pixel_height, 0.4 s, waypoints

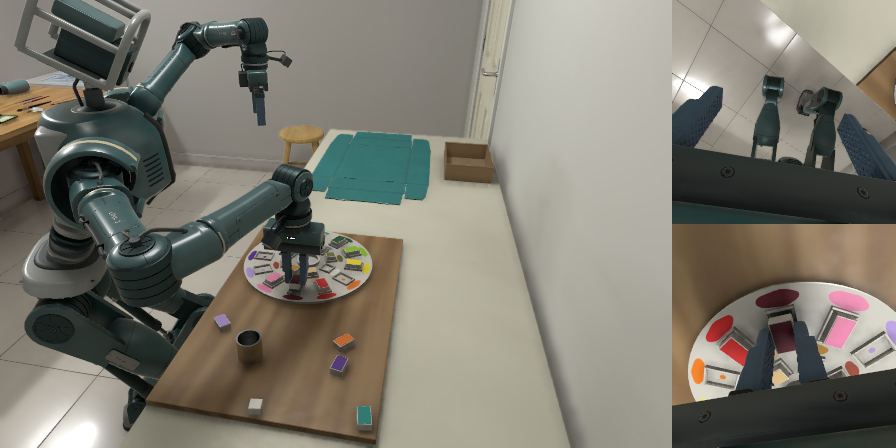R -78 557 782, 0 100 0, -98 0 18, 20. L -204 356 1249, 0 100 0, 24 0 -97, 110. Base. Camera 607, 0 48 87, 100 -1 0

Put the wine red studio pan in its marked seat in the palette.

R295280041500500500496 B500500500
